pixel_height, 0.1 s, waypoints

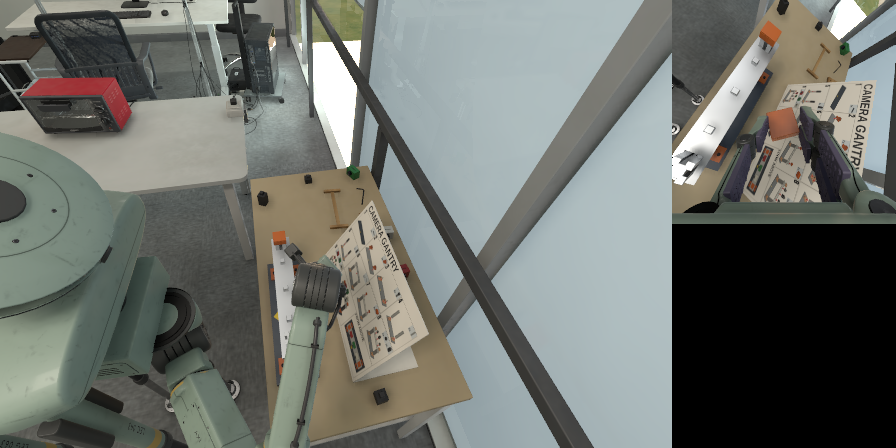R -17 637 397, -1 79 61, 73 -41 55, 39. Base. Camera 939, 3 76 65, 100 -4 0

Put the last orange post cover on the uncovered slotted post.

R304300279505521527489 B500500500
